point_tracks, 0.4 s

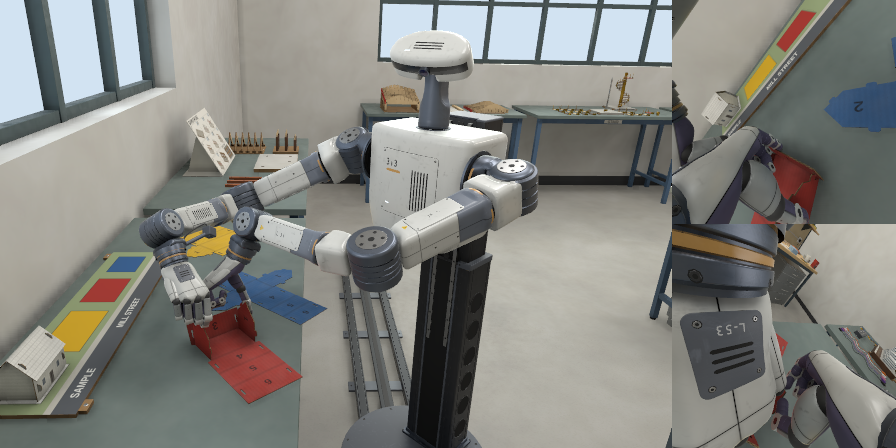R -296 216 1097, 1 95 32, 64 24 -73, 5, tips 17 32 106, 18 62 108, 6 43 74, -10 40 66, -21 39 60. L -253 206 1182, 17 97 17, 98 -18 4, 61, tips 15 4 124, 15 -99 126, 6 -43 74, -10 -40 65, -21 -39 59. Base. Camera 673, 2 -93 -36
0: (191.9, 272.6, 1.059)
1: (194.7, 321.6, 1.106)
2: (199.9, 326.1, 1.088)
3: (0.017, 0.032, 0.106)
4: (0.018, 0.062, 0.108)
5: (0.006, 0.043, 0.074)
6: (-0.010, 0.040, 0.066)
7: (-0.021, 0.039, 0.060)
10: (214.8, 262.5, 1.162)
11: (242.7, 309.1, 1.184)
12: (208.2, 315.4, 1.181)
13: (0.015, 0.004, 0.124)
14: (0.015, -0.099, 0.126)
15: (0.006, -0.043, 0.074)
16: (-0.010, -0.040, 0.065)
17: (-0.021, -0.039, 0.059)
base: (0.000, 0.000, 0.000)

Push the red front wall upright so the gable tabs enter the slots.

0: (192.6, 278.0, 1.064)
1: (196.0, 326.7, 1.111)
2: (200.2, 330.4, 1.097)
3: (0.018, 0.038, 0.104)
4: (0.018, 0.057, 0.109)
7: (-0.021, 0.039, 0.059)
10: (215.1, 264.2, 1.156)
11: (242.9, 311.0, 1.178)
12: (209.0, 317.3, 1.175)
15: (0.006, -0.043, 0.073)
17: (-0.021, -0.039, 0.058)
